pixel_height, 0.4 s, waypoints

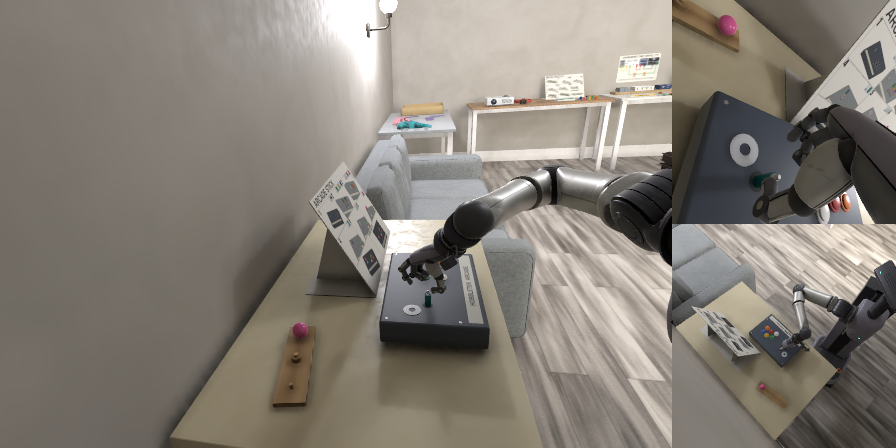R 144 445 702, -1 100 0, -73 -1 69, 28, tips 12 11 91, 13 68 91, 5 36 62, -8 34 55. Base. Camera 553, -3 37 93, 100 9 0

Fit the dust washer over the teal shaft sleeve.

R415294100500498499502t501498499i500501500m500500501r500500500 B500500500
